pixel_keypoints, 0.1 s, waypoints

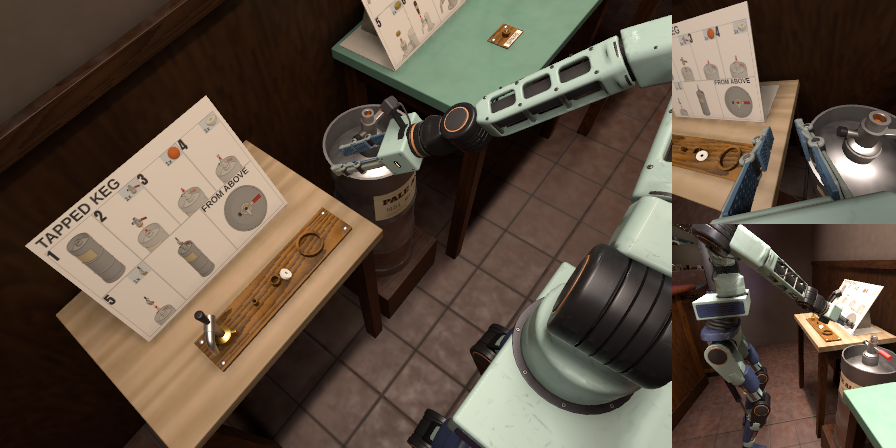R 21 -136 961, -70 8 71, 33 -84 43, 40. Base. Camera 894, -12 -49 -86

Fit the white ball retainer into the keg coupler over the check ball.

R545410506498457492501420496 B500500500
